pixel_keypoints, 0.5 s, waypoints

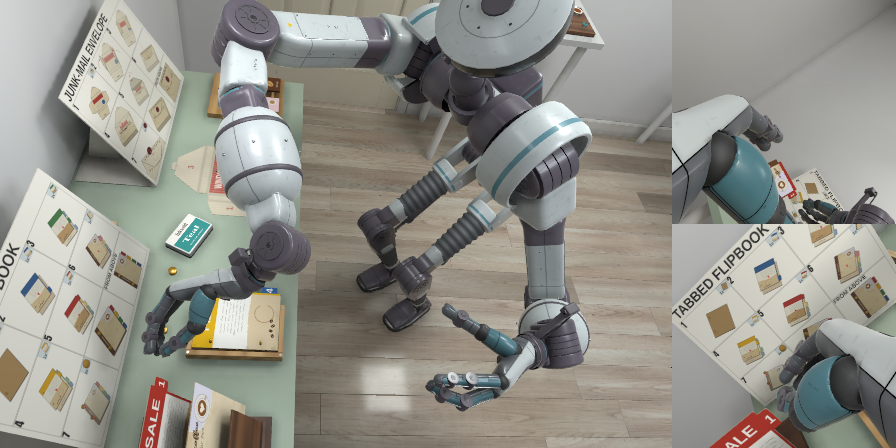R -274 214 793, -34 93 -15, -86 -23 46, 11, tips 26 68 145, 29 99 155, 5 101 155. L 188 207 805, -93 -38 -1, 27 -67 69, 119, tips 21 13 152, 30 -130 154, 6 -130 154. Base. Camera 1773, 15 -57 -81

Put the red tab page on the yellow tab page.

R363599493339706488328697483t500500500i500500500m500500500 L674720500 B500500500
